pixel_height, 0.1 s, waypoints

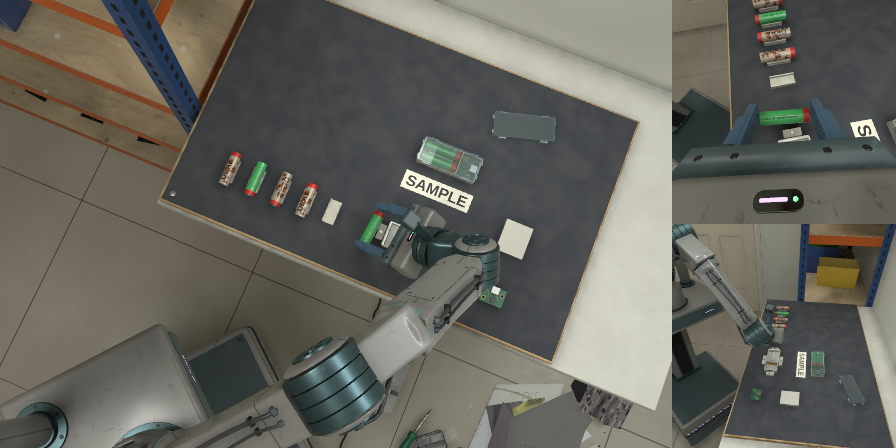R 65 1272 234, -65 66 37, 49 -1 87, 64. Camera 1347, 0 98 18, 100 0 0

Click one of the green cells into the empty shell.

R380228081500535500489
